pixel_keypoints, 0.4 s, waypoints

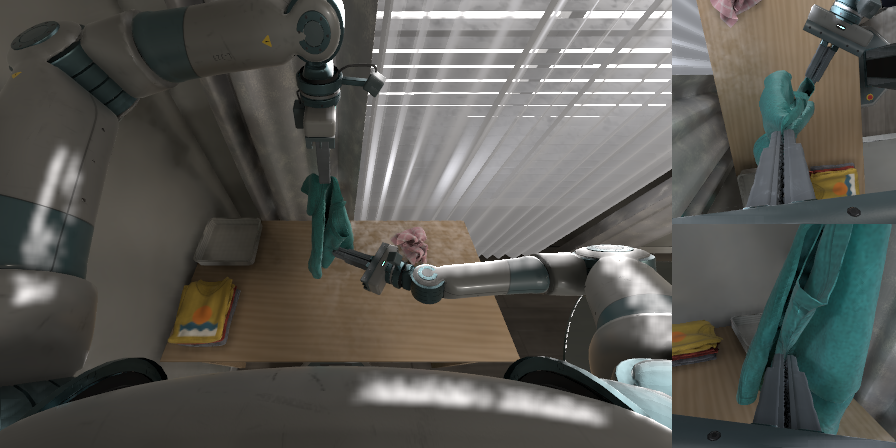R 7 85 668, -79 -21 57, 54 -69 49, 2. L -25 -107 497, 0 57 82, 0 82 -57, 3. Base. Head 0 54. Camera 1657, 0 -58 -82

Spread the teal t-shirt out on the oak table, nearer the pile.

R549545500509539495510534489 L482354504485431507485425499 B500500499 E497501
